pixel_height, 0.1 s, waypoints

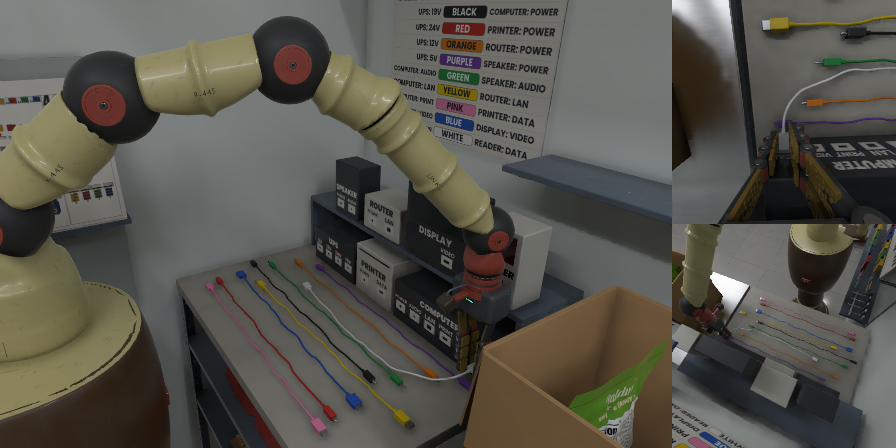R 259 605 750, 3 100 4, -54 -2 84, 16. Base. Camera 660, 0 40 92, 100 0 0

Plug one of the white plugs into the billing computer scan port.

R473361055500500499510 B500500500
